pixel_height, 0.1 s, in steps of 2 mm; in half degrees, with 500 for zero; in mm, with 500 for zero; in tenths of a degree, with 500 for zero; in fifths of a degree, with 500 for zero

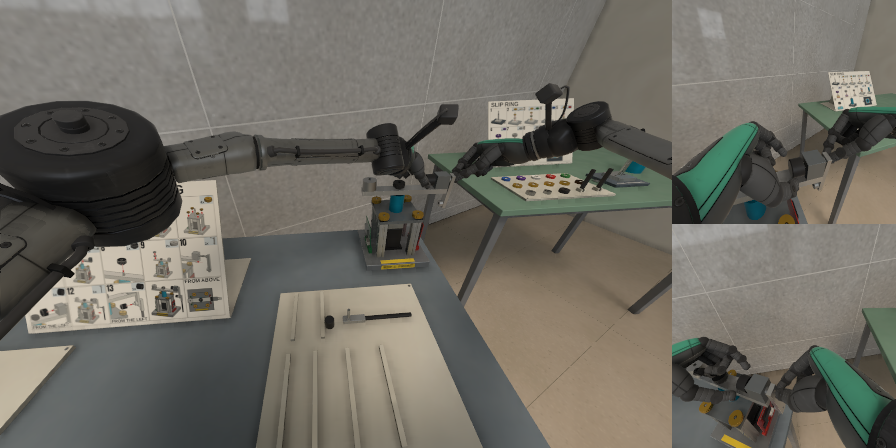R 288 222 513, -70 71 -5, -9 -1 100, 0, tips 14 43 124, 16 54 125, 6 44 68, -10 42 60, -22 41 55. L 201 219 505, 63 74 24, 7 25 -97, 22, tips 15 -21 124, 15 -72 125, 7 -44 74, -10 -39 65, -21 -39 58. Base. Head 6 21. Camera 1211, -1 57 82, 100 3 0

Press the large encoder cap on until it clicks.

R456175494500500500501t502507498i501493497m500500500r500500500l500500500 L419176496500500500499t500500500i500500500m500500500r500499501l500500501 B500500500
